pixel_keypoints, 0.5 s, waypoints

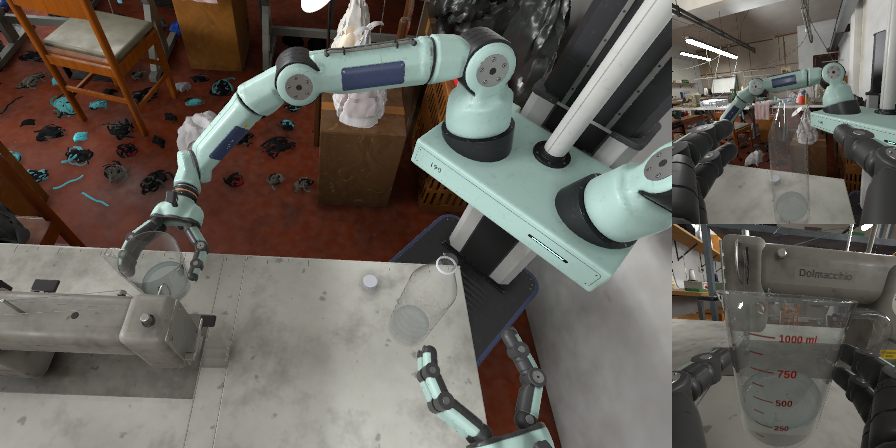R -381 97 847, -8 87 -49, -99 -10 -1, 119, tips 0 -72 176, 15 69 178, -15 70 178. L 205 193 589, -24 -84 49, 97 -17 19, 116, tips 0 70 177, 15 -68 178, -15 -68 178. Camera 850, 6 -56 -83

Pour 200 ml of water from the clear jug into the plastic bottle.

R343468501358542501298532501t500501500i500500500m500501500 L669819500673672501590704499t500500500i500500500m500500500
